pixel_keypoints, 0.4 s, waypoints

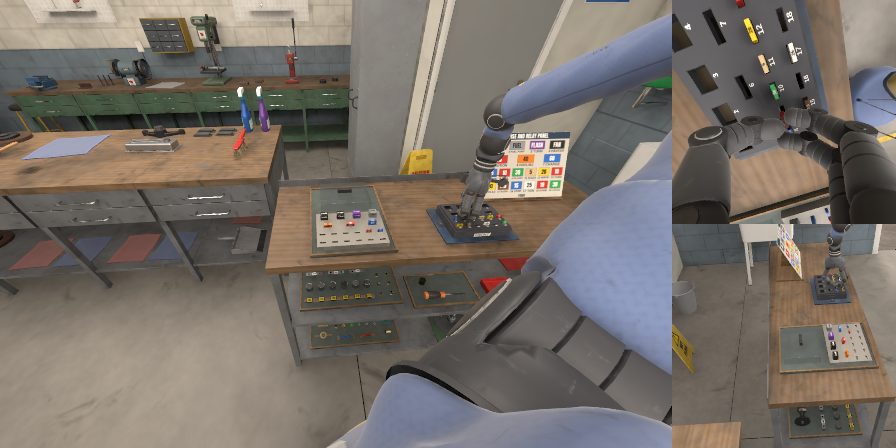R 460 -34 872, -4 80 60, -32 56 -77, 0, tips 0 -11 159, 15 9 161, -15 3 158. Base. Head -37 40. Camera 612, 0 -76 -65

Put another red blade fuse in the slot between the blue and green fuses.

R637442509625484505626489505t500508495i500492496m500499499 B500500500 E501500
